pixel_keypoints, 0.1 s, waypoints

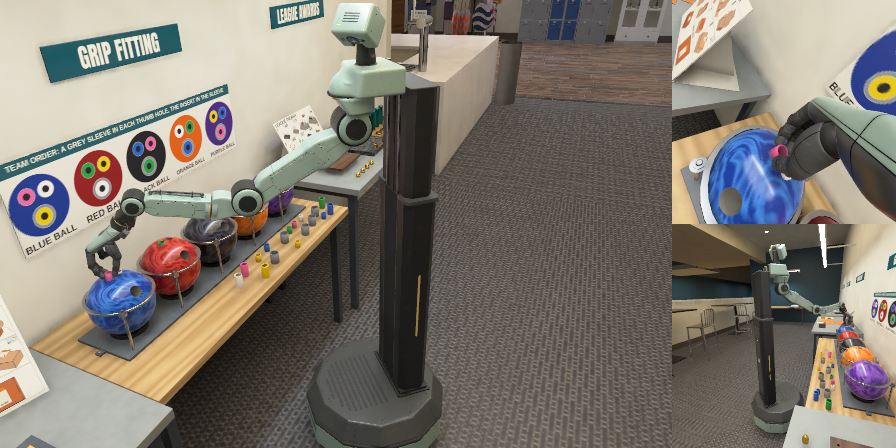R -735 154 1576, 3 89 46, -100 6 -6, 15, tips 20 39 149, 31 74 149, 8 72 149, -13 52 68. Base. Camera 1100, -4 -88 -48

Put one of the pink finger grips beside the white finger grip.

R262524497277570500270571500t500502499i500499500m500499499r500500500 B500500499
